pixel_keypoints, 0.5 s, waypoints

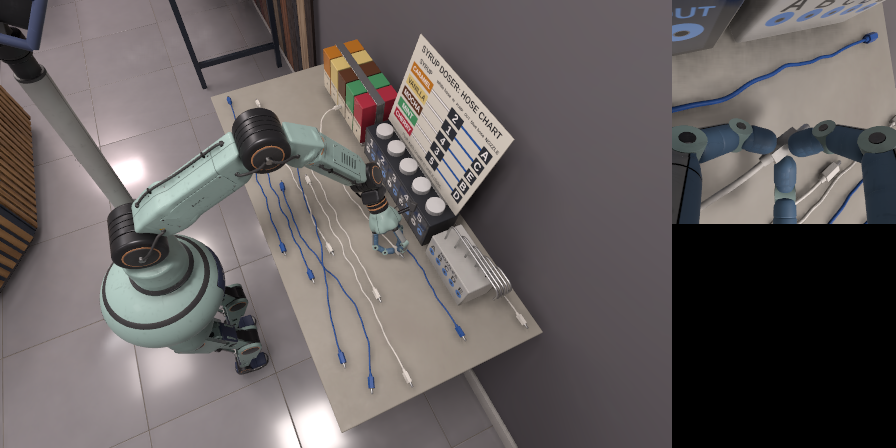R 185 79 1138, 42 82 39, -45 57 -69, 13, tips 0 -15 132, 11 6 131, -14 9 132. Base. Camera 1086, -1 -49 -87

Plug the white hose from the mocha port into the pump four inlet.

R527482468550521473549527480t500503498i498499499m504496498 B500500500
